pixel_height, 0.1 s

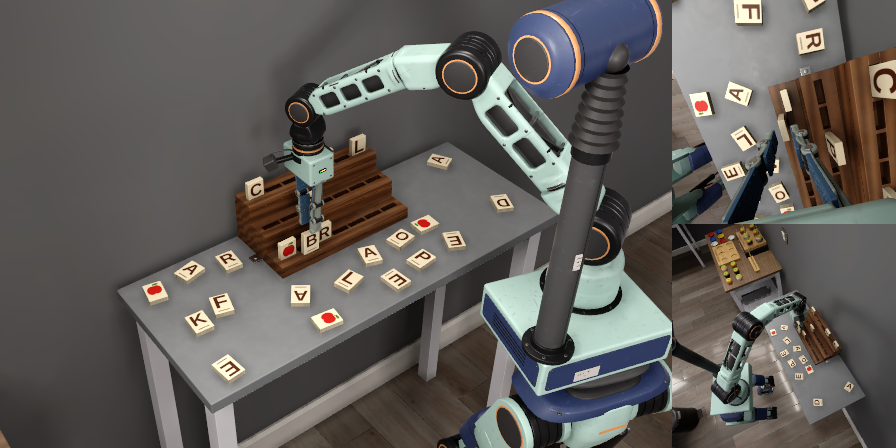R -51 1128 1439, 0 100 0, -60 0 80, 26. Base. Camera 1245, 0 62 78, 100 0 0

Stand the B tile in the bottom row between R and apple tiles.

R309220111499500500500
